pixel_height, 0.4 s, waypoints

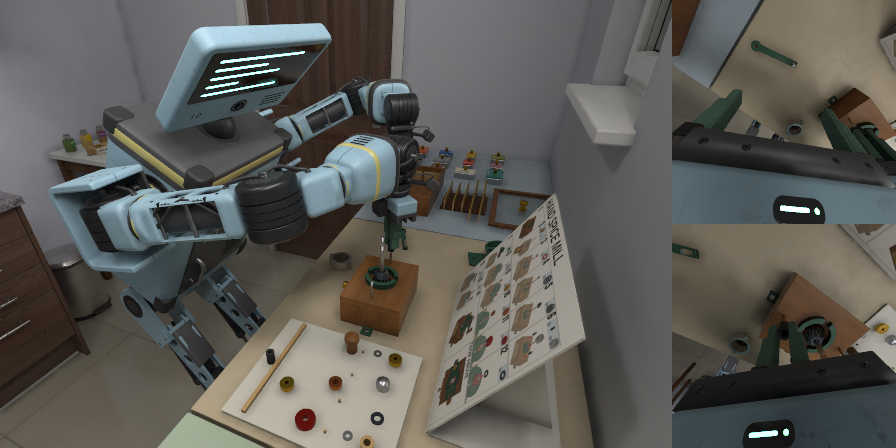R 116 444 733, 0 100 0, 37 0 -93, 14. L 151 395 923, 0 100 -1, 10 -1 -99, 110. Base. Camera 577, -1 48 88, 100 3 0

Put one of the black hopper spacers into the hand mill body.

R391243124500500500486 L395187182
